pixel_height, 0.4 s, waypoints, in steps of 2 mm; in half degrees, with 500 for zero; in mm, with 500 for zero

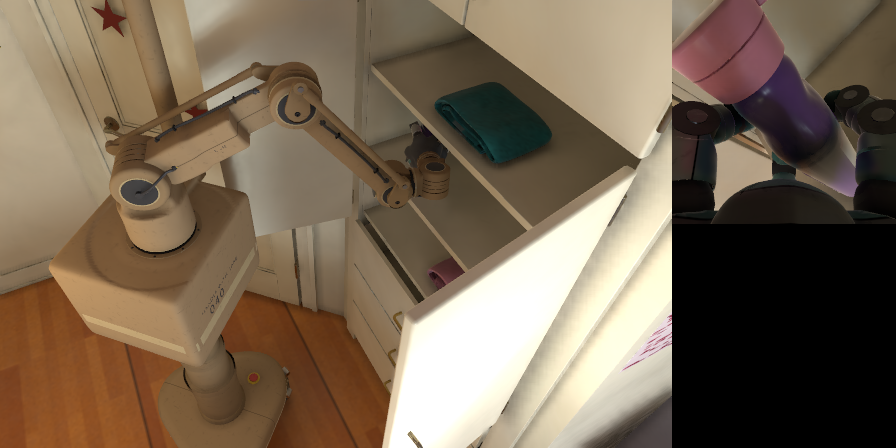R 226 902 1110, 1 24 97, 47 86 -22, 49, tips 0 -31 117, 38 22 119, -25 15 116. Camera 2171, 0 74 67, 100 1 0

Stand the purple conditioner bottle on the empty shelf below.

R426141629500501500485t502510495i469478478m516506493
